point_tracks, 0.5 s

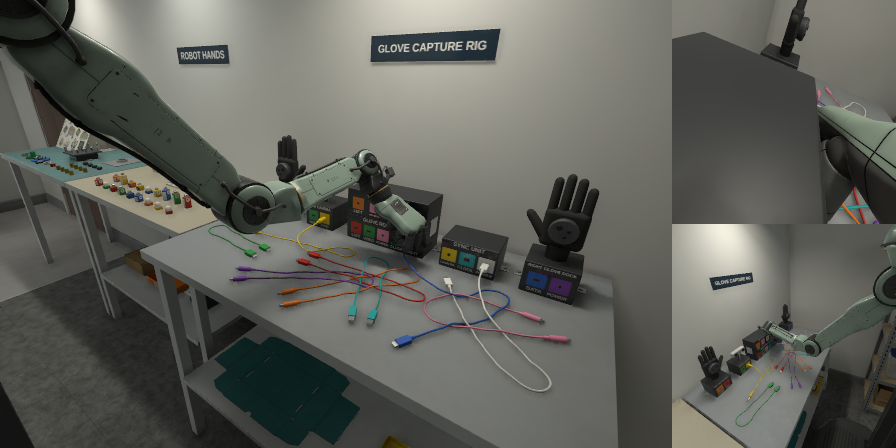R 201 69 939, 15 82 56, 71 31 -64, 2, tips 17 41 127, 24 69 131, 8 54 75, -14 51 67. Base. Camera 467, 1 -92 -40
0: (407.3, 211.6, 0.872)
1: (405.3, 246.9, 0.946)
2: (412.0, 249.7, 0.932)
3: (0.017, 0.041, 0.127)
4: (0.024, 0.069, 0.131)
5: (0.008, 0.054, 0.075)
6: (-0.014, 0.051, 0.067)
base: (0.000, 0.000, 0.000)

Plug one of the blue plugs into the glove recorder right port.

0: (407.2, 211.3, 0.873)
1: (405.1, 246.5, 0.947)
2: (412.2, 249.4, 0.933)
3: (0.017, 0.040, 0.128)
4: (0.023, 0.069, 0.131)
base: (0.000, 0.000, 0.001)
